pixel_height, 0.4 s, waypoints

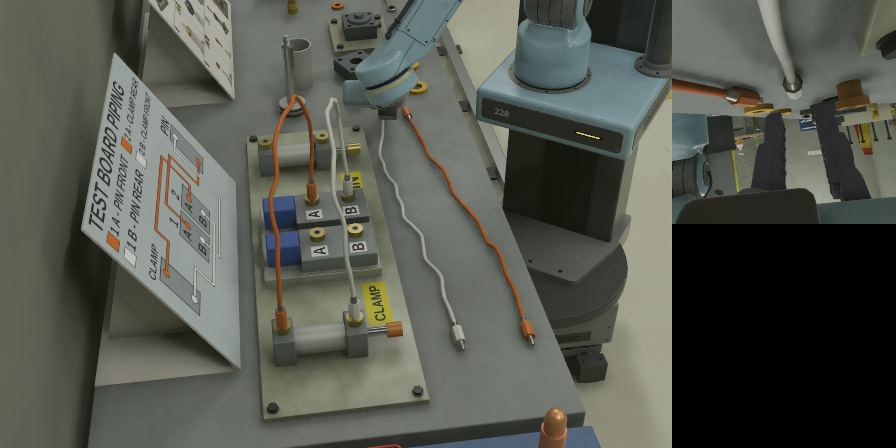R 54 869 1411, 5 71 71, -100 -1 7, 22. Base. Camera 909, -3 63 78, 100 5 0

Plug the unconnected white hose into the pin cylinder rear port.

R387111017500501500500 B500500500
